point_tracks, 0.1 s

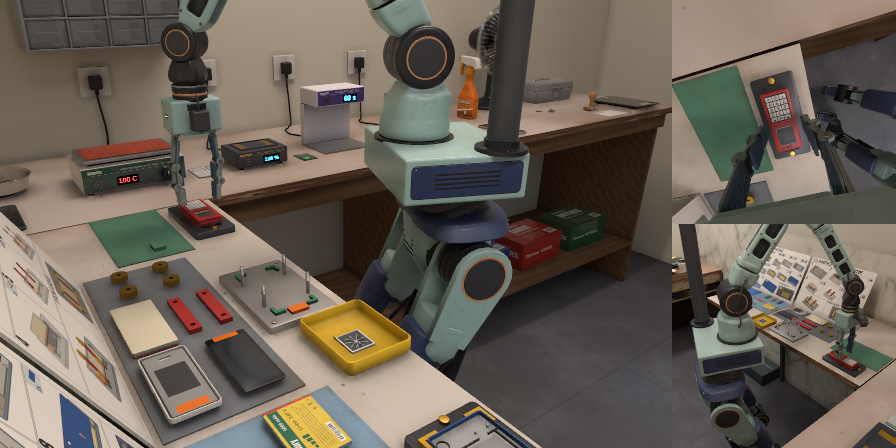R -270 -65 1081, -1 93 38, 83 -21 52, 59. Base. Camera 414, 0 -93 -38
0: (192.4, 129.7, 1.036)
1: (178.5, 193.4, 1.061)
2: (216.8, 186.5, 1.102)
base: (0.000, 0.000, 0.000)

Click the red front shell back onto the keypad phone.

0: (197.2, 108.0, 1.021)
1: (173.2, 175.1, 1.035)
2: (231.5, 165.2, 1.096)
